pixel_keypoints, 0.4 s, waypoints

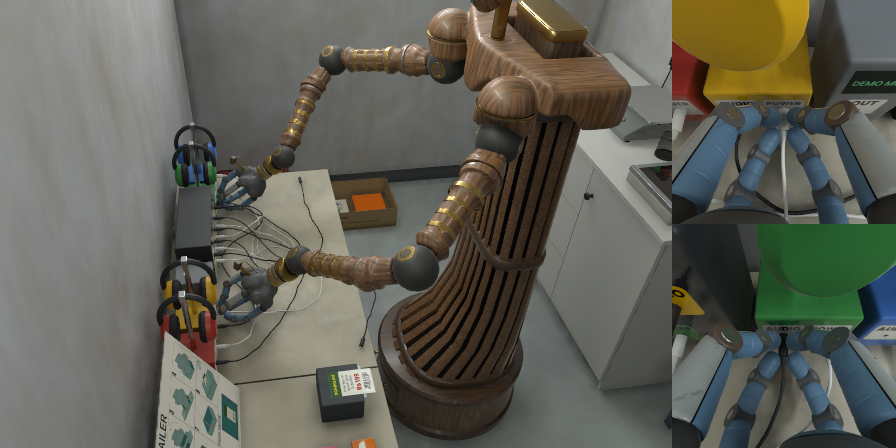R -410 -84 2196, -80 53 27, 30 -4 95, 17, tips 0 -19 178, 17 0 178, 0 18 178, -18 -1 178. L -326 253 1787, -80 53 28, -52 -85 13, 16, tips 0 18 178, 17 -1 177, 1 -18 178, -17 1 177. Base. Camera 1381, 1 -77 -63

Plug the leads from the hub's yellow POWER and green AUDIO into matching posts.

R413435499385462496391462502t500493501i508500501m500508501r493501501 L421593498387612498395634497t500507501i508500502m499492501r491499501 B500500500
